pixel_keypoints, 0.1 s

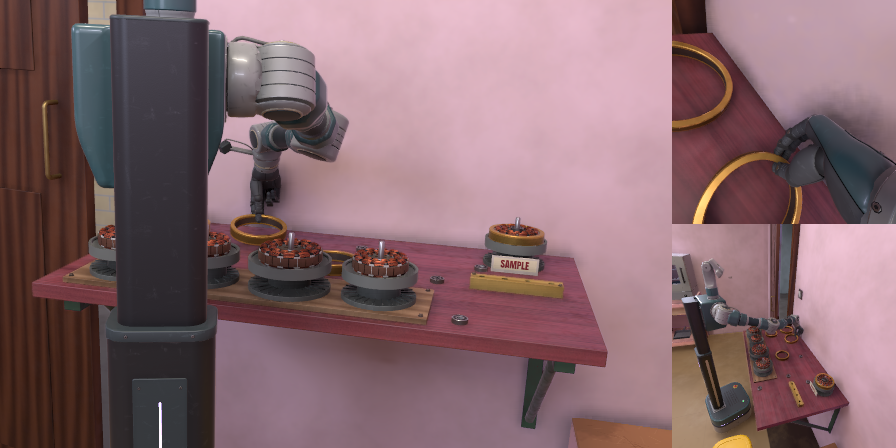R -195 -18 1854, -2 100 5, -14 -5 99, 6, tips 15 34 125, 24 54 124, 7 55 125, -10 40 61, -21 40 55. Base. Camera 478, 4 -97 -24

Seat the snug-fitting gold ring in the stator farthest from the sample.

R417404497416474491416474487t502526490i498493497m499489495r500500498l500500499 B500500500
